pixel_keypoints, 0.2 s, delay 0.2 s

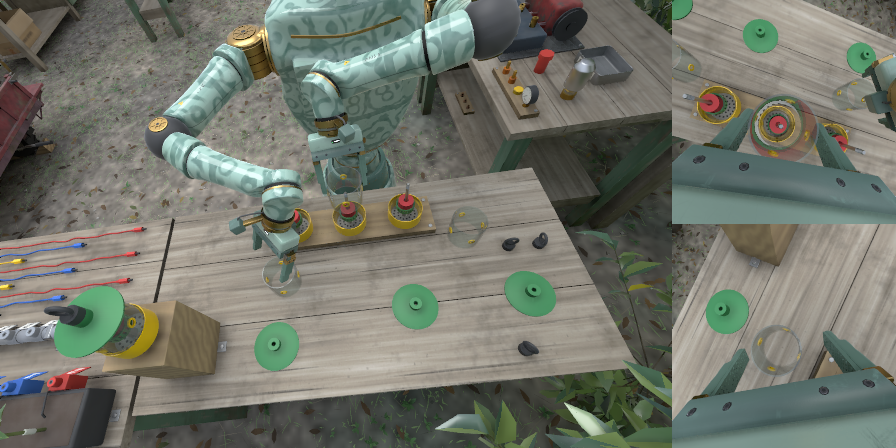R -156 86 727, -24 73 64, -65 -61 44, 104. L 18 -93 702, 19 84 51, -98 22 1, 83. Base. Camera 1581, -12 -50 -86

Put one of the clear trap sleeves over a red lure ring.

R443506492454588491422538490 L500385564490463559527450559 B500500500
